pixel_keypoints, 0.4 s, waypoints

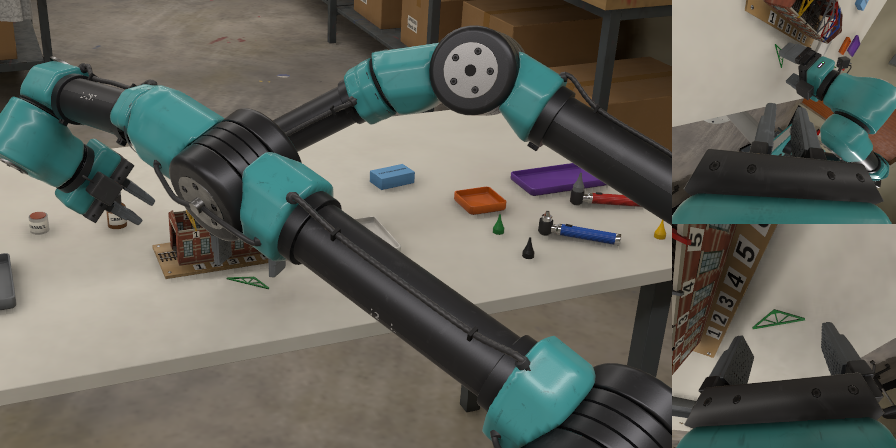R -134 55 1538, -1 90 43, 91 18 -37, 85. L -282 -26 1401, 63 44 64, 56 -83 2, 22. Camera 784, 1 -90 -45

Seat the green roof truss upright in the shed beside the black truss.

R409458503380552504442573503 L233410500
